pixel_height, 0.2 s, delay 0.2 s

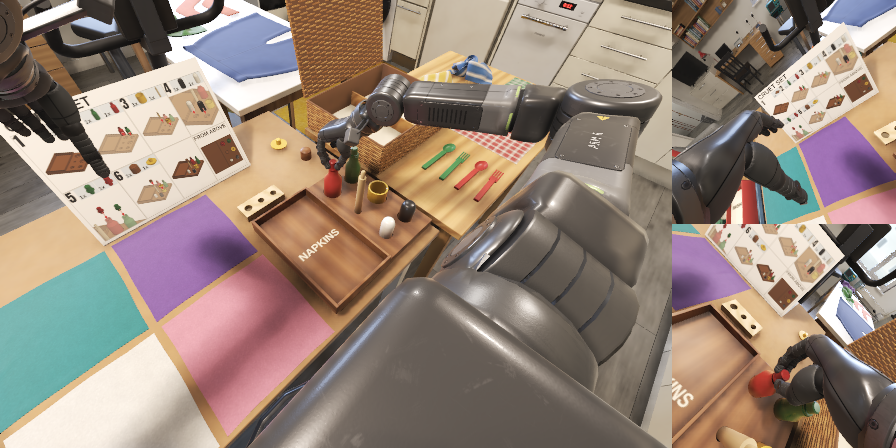R 9 483 543, -1 100 1, -85 -1 53, 9, tips 14 36 124, 24 58 125, 7 63 126, -10 43 56, -22 42 51. L -339 268 323, 0 100 -1, 72 -1 -70, 96, tips 15 12 123, 21 -106 124, 4 -106 125, -13 -107 122, -28 -104 102. Base. Head -46 52. Camera 612, 2 80 60, 100 -3 0

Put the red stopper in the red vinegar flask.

R334167118499500499491t503519492i498491497m498483492r500499501l501499501 L083146344500500500500 B500500500
